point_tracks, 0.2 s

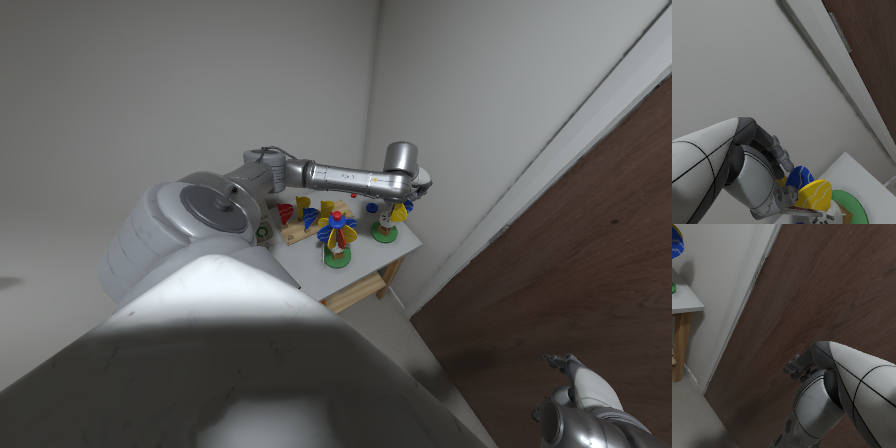R 437 341 473, 0 59 81, 69 -59 43, 104, tips 9 -10 133, 25 112 135, 7 113 135, -11 113 131. L 245 -88 755, -9 44 89, -91 32 -25, 17, tips 16 -34 134, 25 -68 135, 7 -67 134, -11 -43 71. Base. Head 43 54. Camera 1604, 0 -59 -81
0: (595.2, 383.9, 0.376)
1: (532.9, 412.3, 0.447)
2: (550.0, 359.6, 0.500)
3: (0.009, -0.010, 0.133)
4: (0.025, 0.112, 0.135)
5: (0.007, 0.113, 0.135)
6: (-0.011, 0.113, 0.131)
10: (423.6, 174.3, 0.648)
11: (403.0, 198.4, 0.750)
12: (412.2, 195.1, 0.760)
13: (0.016, -0.034, 0.134)
14: (0.025, -0.068, 0.135)
15: (0.007, -0.067, 0.134)
16: (-0.011, -0.043, 0.071)
base: (0.000, 0.000, 0.000)
head: (0.757, 0.939)

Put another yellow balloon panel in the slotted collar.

0: (595.1, 383.8, 0.376)
1: (533.0, 412.3, 0.446)
2: (550.0, 359.6, 0.499)
10: (414.9, 167.0, 0.639)
11: (395.9, 192.3, 0.742)
12: (406.3, 189.9, 0.749)
13: (0.016, -0.033, 0.134)
14: (0.025, -0.068, 0.136)
15: (0.007, -0.067, 0.135)
16: (-0.011, -0.044, 0.070)
